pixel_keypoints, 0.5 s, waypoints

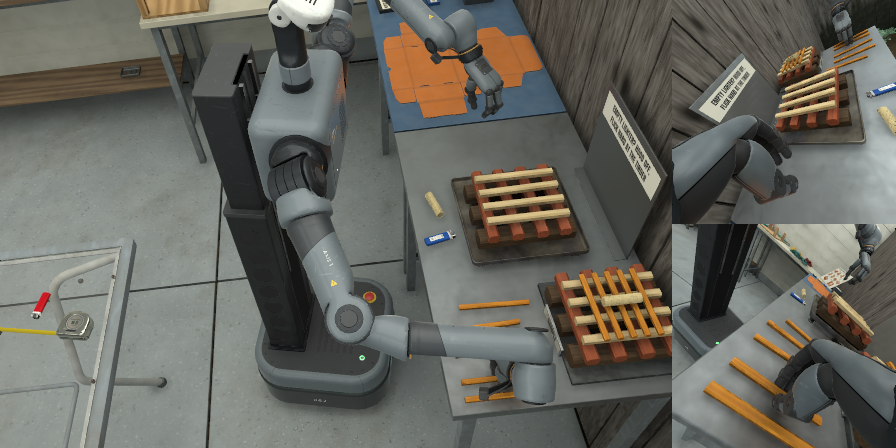R 357 331 1325, 9 63 77, -6 -77 63, 8, tips 16 33 124, 24 58 125, 6 59 124, -13 40 64. L 387 -310 1624, 10 63 77, -67 -53 52, 25, tips 17 -26 124, 25 -67 125, 6 -68 124, -13 -40 67. Base. Camera 2100, -9 -63 -77

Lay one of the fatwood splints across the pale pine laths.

R666675509662724507658702510t500498500i500501500m500501500r500500500 L647271500635320501650332499t500500500i500500500m500501500r500500499
